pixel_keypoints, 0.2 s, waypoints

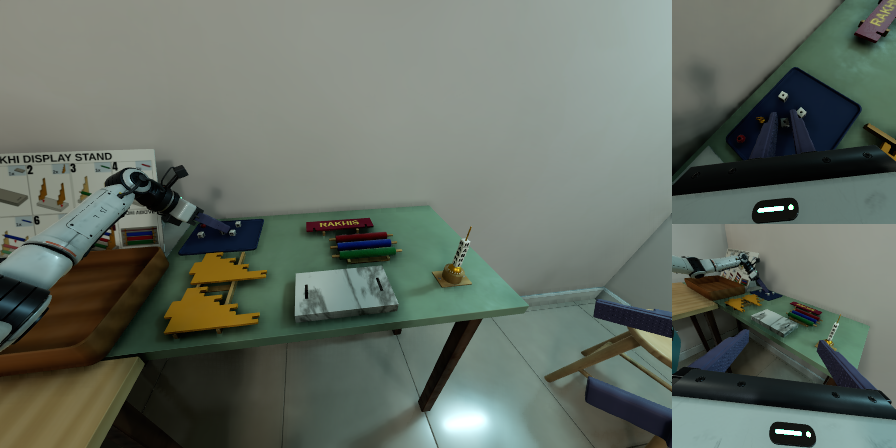R 295 134 247, -65 -10 75, 73 -33 59, 128. L -364 9 726, 37 37 85, 81 32 -49, 23. Base. Head 14 33. Camera 431, 0 -84 -54

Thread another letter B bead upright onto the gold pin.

R925812501 L351479500389505505383500495 B500500500 E500500
